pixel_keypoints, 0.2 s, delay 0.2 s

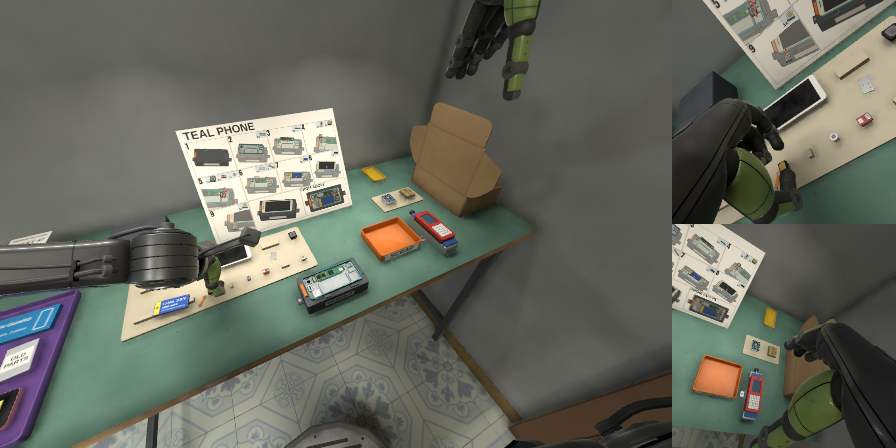R 186 -189 304, 0 74 67, -17 -66 73, 96, tips 15 -12 123, 21 106 124, 4 106 125, -13 107 122, -28 104 102. L -244 119 497, 0 73 68, 47 60 -65, 12, tips 17 -28 107, 17 -66 108, 7 -44 74, -10 -40 66, -22 -39 59. Base. Head -10 42. Camera 484, 0 -74 -67

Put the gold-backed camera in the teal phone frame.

R693102500673296500618268500 L348543552373603549372588539t500500500i500500500m500500500r500500500l500500500 B500500500
